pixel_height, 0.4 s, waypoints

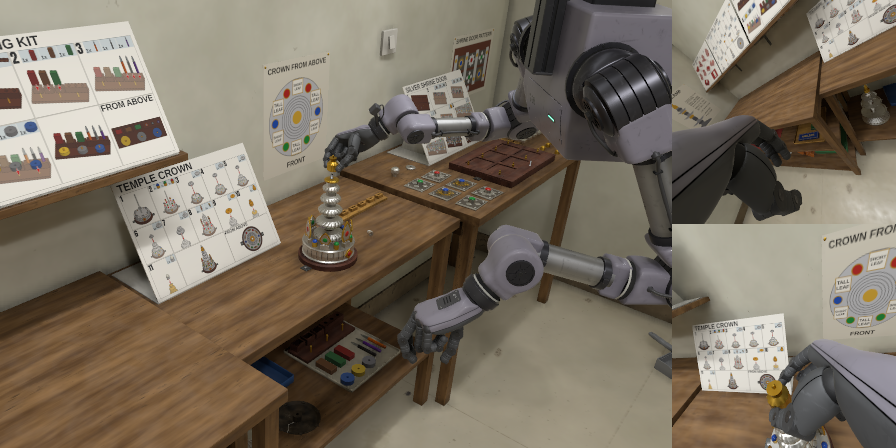R 24 620 1554, -45 70 -55, -69 12 71, 13, tips 15 27 124, 22 64 125, 5 45 63, -12 43 56, -28 40 51. L 194 691 884, -6 100 -6, 100 5 -4, 40, tips 15 -19 124, 23 -75 125, 5 -74 125, -11 -40 66, -27 -38 59. Base. Camera 888, 2 45 89, 100 -5 0

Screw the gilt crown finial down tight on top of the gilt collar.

R332169256500500500487t505525492i498477490m500500500r500500500l500500500 L428353197500500500501t500500500r500500500l500500499 B500500500
